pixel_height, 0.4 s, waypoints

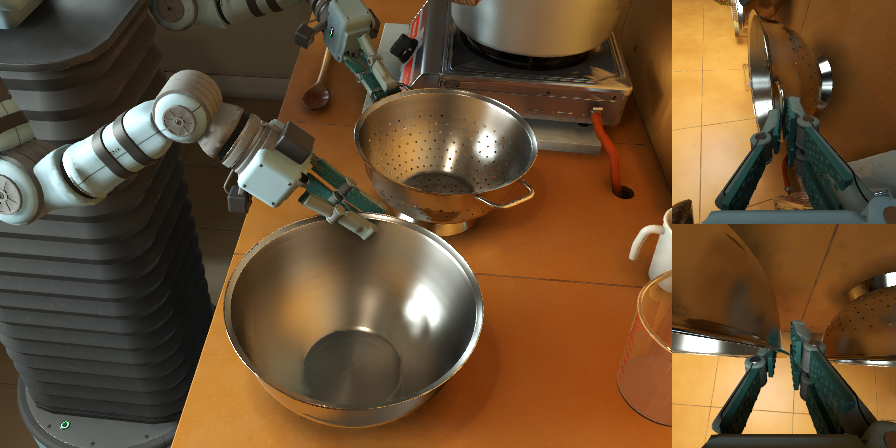R 28 519 570, 81 57 -14, 13 6 99, 13. L 69 516 861, 45 33 -83, -16 95 28, 5. Camera 638, 0 68 74, 100 0 0

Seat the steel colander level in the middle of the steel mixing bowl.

R332185120499499500487 L384084122500500500495
